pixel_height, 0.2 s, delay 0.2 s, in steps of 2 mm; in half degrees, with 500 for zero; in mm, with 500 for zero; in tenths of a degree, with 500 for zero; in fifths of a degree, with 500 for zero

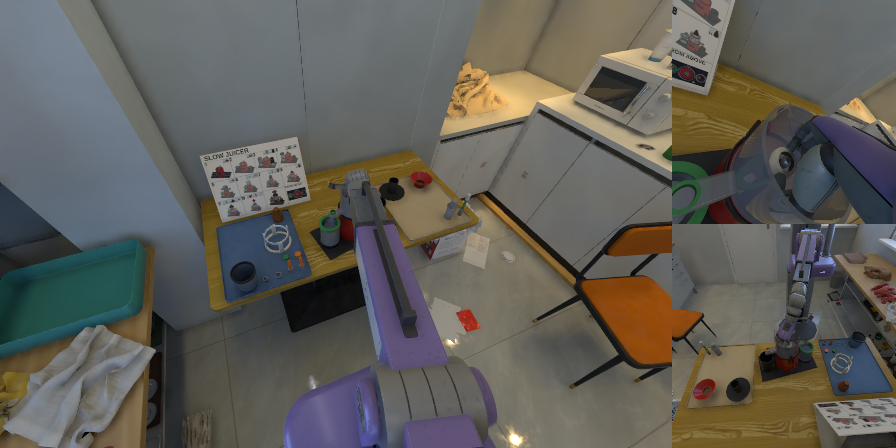R 76 764 783, -1 100 -1, 22 1 98, 14, tips 18 24 104, 17 73 105, 7 33 73, -8 29 67, -17 31 59. Base. Head -20 49. Camera 1672, 0 75 66, 100 0 0

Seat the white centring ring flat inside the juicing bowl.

R354203449500500500486t500505498i501496499m500500500r500500499l501500501 B500500500
